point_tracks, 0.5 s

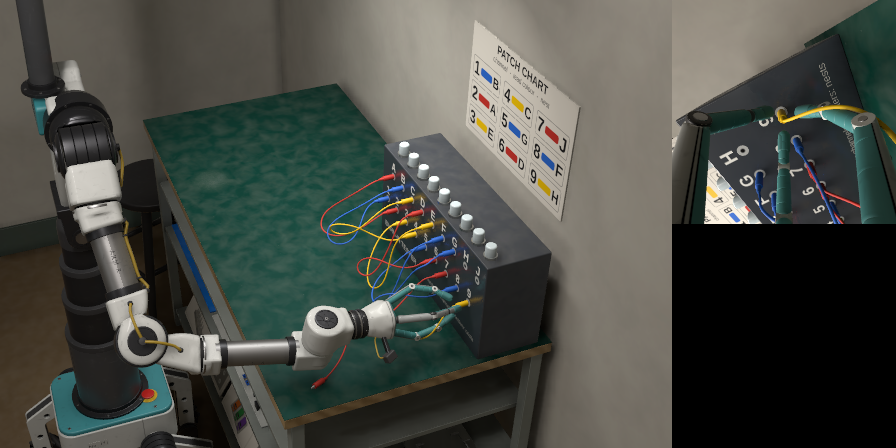R 243 177 2084, 92 -12 36, -37 -1 93, 29, tips 0 -20 199, 18 11 200, -18 10 199. Base. Camera 1489, 0 -81 -59
0: (398.9, 315.8, 2.041)
1: (455.8, 307.9, 2.062)
2: (444.8, 306.0, 2.107)
3: (0.000, -0.020, 0.199)
4: (0.018, 0.011, 0.200)
5: (-0.018, 0.010, 0.199)
base: (0.000, 0.000, 0.000)

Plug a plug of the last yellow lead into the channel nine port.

0: (399.4, 316.1, 2.041)
1: (454.0, 307.8, 2.071)
2: (447.5, 306.6, 2.098)
3: (0.000, -0.010, 0.199)
4: (0.008, 0.005, 0.200)
5: (-0.010, 0.006, 0.199)
